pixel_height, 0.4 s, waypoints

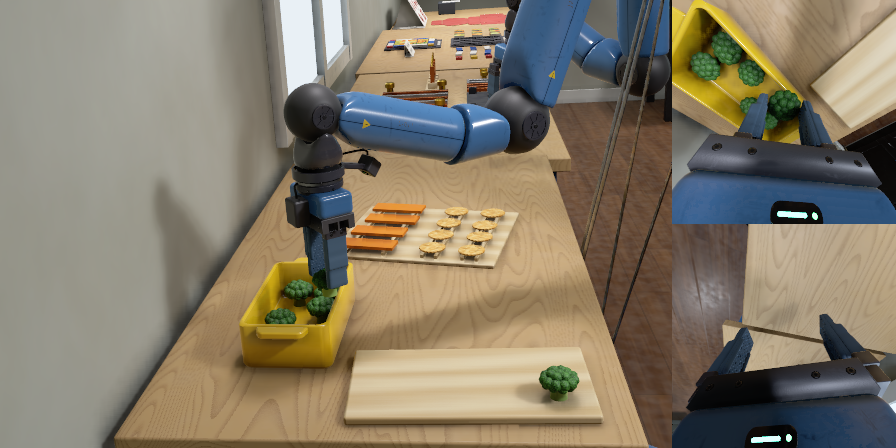R 367 408 1894, -7 99 10, -94 -4 -33, 94. L -45 457 1096, 1 100 0, 46 0 -89, 45. Base. Camera 568, -2 33 94, 100 7 0

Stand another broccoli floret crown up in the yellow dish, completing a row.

R514098160 L306269111500499501498 B500500500
